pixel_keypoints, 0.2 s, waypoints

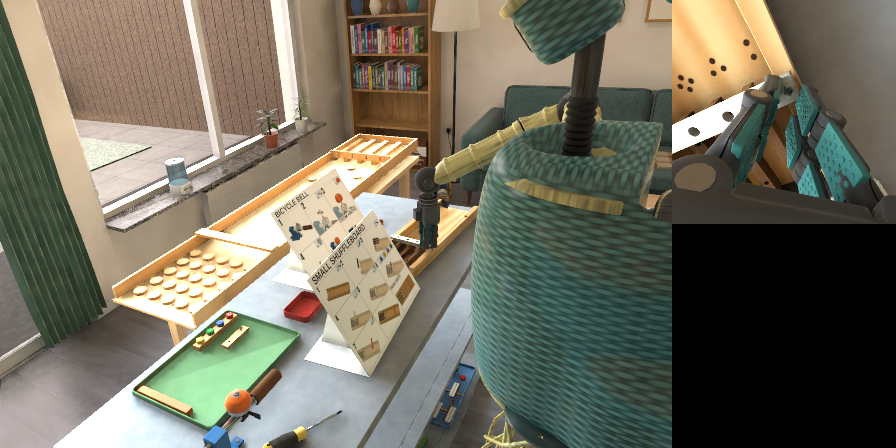R 321 62 1763, 8 90 44, 20 41 -89, 17. Base. Camera 928, -8 -89 -44

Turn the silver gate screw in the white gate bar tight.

R591478500588521503594530498 B500500500
